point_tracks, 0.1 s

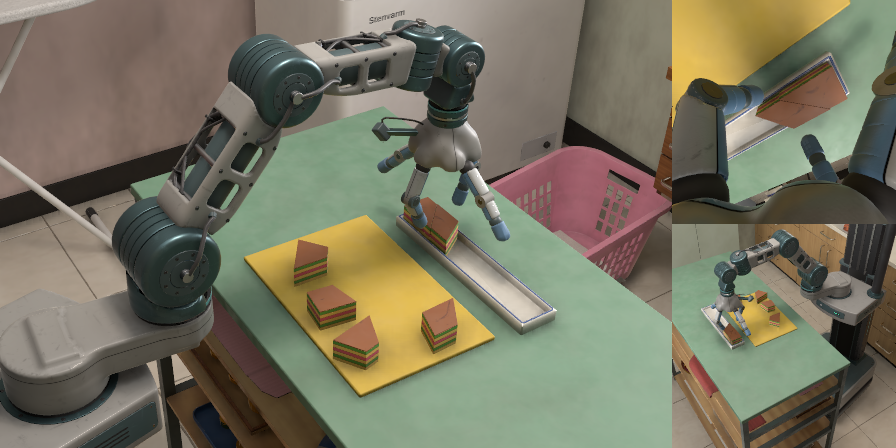R 163 -27 1570, 0 81 59, 74 -40 55, 67, tips 0 -43 158, 124 0 138, 0 43 158, -124 0 138. Base. Camera 982, 1 -81 -59
0: (444.2, 140.2, 1.499)
1: (419.9, 216.5, 1.547)
2: (457.4, 195.1, 1.594)
3: (0.000, -0.043, 0.158)
4: (0.124, 0.000, 0.138)
5: (0.000, 0.043, 0.158)
6: (-0.124, 0.000, 0.138)
base: (0.000, 0.000, 0.000)

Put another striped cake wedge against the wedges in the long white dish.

0: (427.9, 142.4, 1.490)
1: (410.8, 222.2, 1.531)
2: (435.1, 194.4, 1.592)
3: (0.000, -0.042, 0.158)
5: (0.000, 0.044, 0.158)
